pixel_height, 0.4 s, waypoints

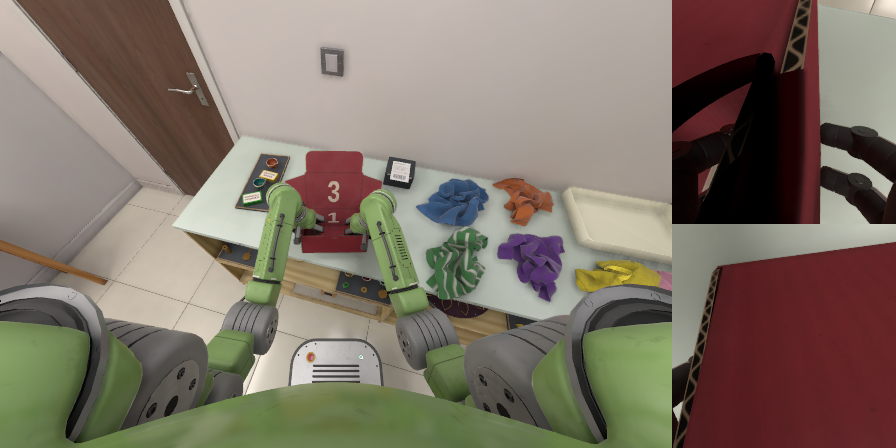R 78 702 414, -12 95 27, -99 -14 5, 14, tips 18 -30 131, 18 0 122, -18 1 122, -18 -27 131. L -90 700 429, 19 95 24, -98 16 13, 26, tips 19 31 134, 18 -11 127, -18 -11 127, -18 34 133. Base. Head 0 57. Camera 766, 0 84 54, 100 0 0

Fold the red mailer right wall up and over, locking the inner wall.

R354231048524503499486t500515495i500500499m500499500r500526486 L315227048524505495474t500475488i500509495m500509495r500468485 B500500500 E500500
